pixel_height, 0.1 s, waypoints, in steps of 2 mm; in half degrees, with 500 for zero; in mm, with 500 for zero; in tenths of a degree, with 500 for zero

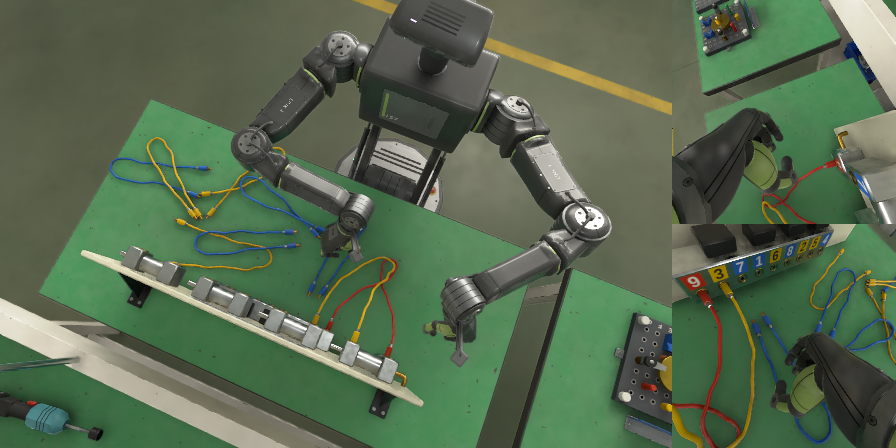R 26 1187 202, 36 91 -21, -93 35 -11, 15, tips 18 26 107, 17 68 108, 6 44 74, -10 40 66, -22 39 60. L 231 1025 -12, -47 87 -14, -87 -43 25, 15, tips 17 -26 107, 17 -68 108, 7 -44 74, -10 -40 66, -21 -39 59. Base. Camera 2110, 0 97 24, 100 0 0

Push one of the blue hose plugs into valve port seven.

R322271460492538512501t500499500i500500500m500500499r500500500l501501499 L436334543500501500501t500500500i500500500m500500499r500500500l500500500 B500500500
